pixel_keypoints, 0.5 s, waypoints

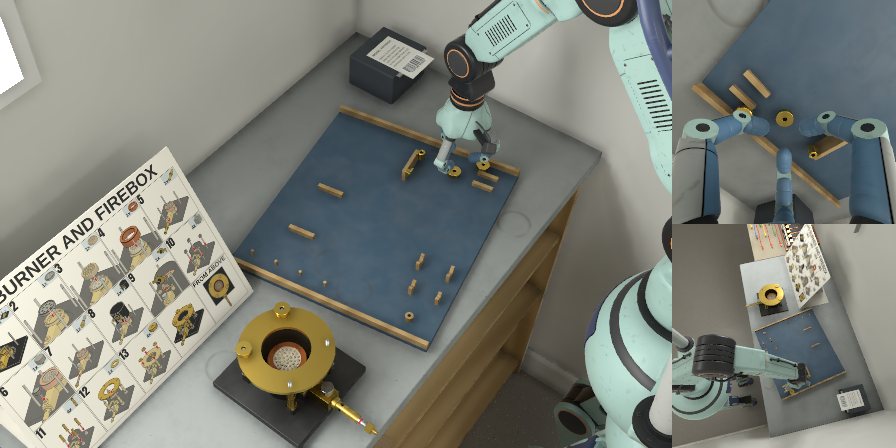R 224 -120 1597, 0 62 79, -99 -11 9, 37, tips 0 -26 132, 23 13 133, -23 13 133. Base. Camera 1229, 0 -62 -78

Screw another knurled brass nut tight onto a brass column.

R623359524630428523602424522t500500500i499500500m500500500
